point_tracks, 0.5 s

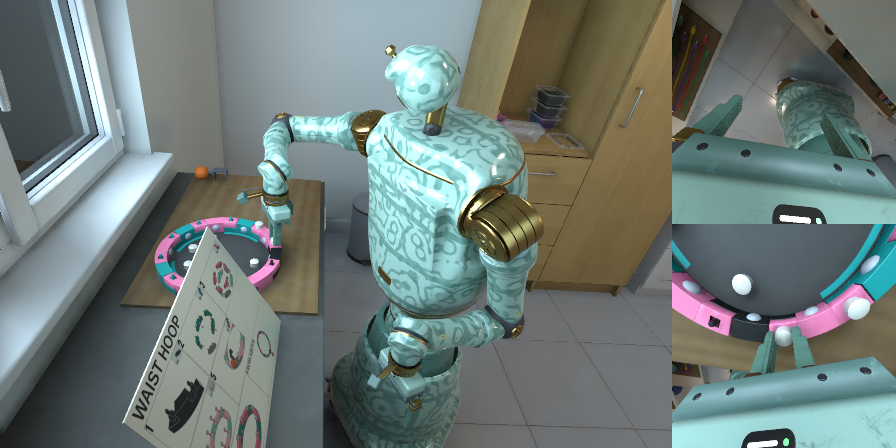R -171 40 1175, -9 84 54, -43 -52 73, 23. L 132 400 955, -8 83 55, -45 -52 73, 110. Base. Camera 1533, 8 -83 -54
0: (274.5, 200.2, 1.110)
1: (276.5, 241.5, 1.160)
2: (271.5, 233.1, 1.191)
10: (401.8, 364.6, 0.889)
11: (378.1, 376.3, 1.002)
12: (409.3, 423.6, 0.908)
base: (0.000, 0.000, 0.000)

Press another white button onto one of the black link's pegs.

0: (274.5, 203.3, 1.115)
1: (275.1, 242.0, 1.173)
2: (272.7, 238.1, 1.188)
10: (401.7, 364.6, 0.889)
11: (378.0, 376.3, 1.002)
12: (409.3, 423.6, 0.908)
